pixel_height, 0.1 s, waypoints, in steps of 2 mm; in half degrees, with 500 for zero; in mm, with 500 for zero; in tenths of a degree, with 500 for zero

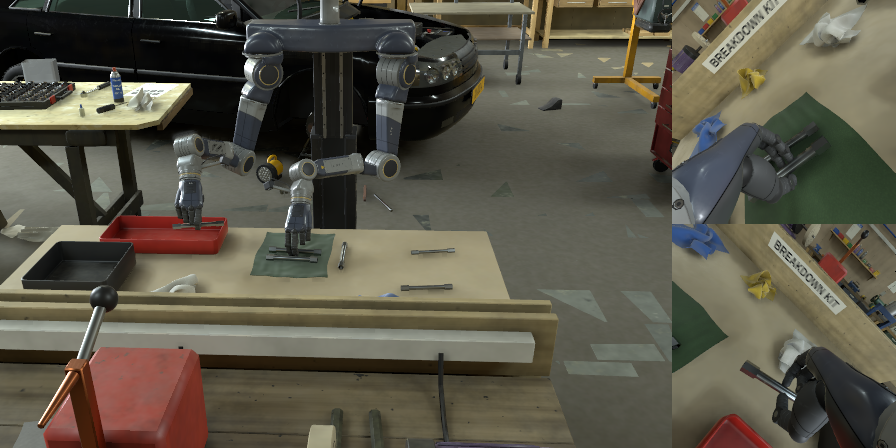R -402 811 1705, 0 100 0, 12 0 -99, 3, tips 17 33 107, 18 58 108, 6 45 63, -10 43 56, -22 42 51. L -134 905 1747, 0 100 0, 11 0 99, 15, tips 15 -30 125, 24 -60 125, 6 -59 125, -10 -43 56, -22 -42 51. Base. Camera 1744, 0 43 90, 100 1 0

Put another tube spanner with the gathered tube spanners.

R197227467500500499497t500506497i501493496m500499500r500499500l501499501 L293249419500500500486t501488497i499505499m500506498r500500500l501502502 B500499500
